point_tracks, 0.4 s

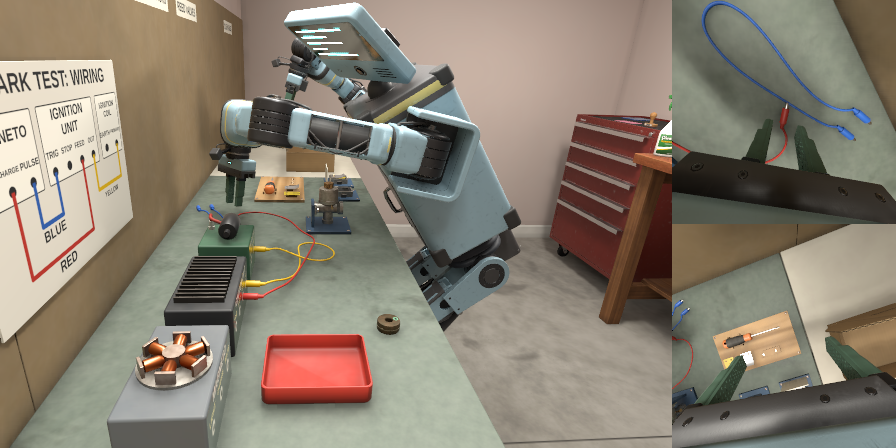R -176 -410 1550, -34 88 34, 2 -36 93, 110. L -286 -67 1225, -13 96 25, -74 -27 62, 32. Base. Camera 436, 4 -93 -35
0: (295.9, 74.1, 1.509)
1: (283.2, 109.7, 1.489)
2: (287.8, 105.7, 1.610)
10: (236.4, 156.7, 1.194)
11: (227.8, 197.2, 1.241)
12: (238.6, 201.5, 1.209)
base: (0.000, 0.000, 0.000)

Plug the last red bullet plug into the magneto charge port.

0: (295.9, 74.1, 1.509)
1: (283.1, 109.7, 1.489)
2: (287.7, 105.7, 1.610)
10: (234.7, 171.0, 1.203)
11: (226.2, 210.6, 1.249)
12: (237.0, 215.2, 1.217)
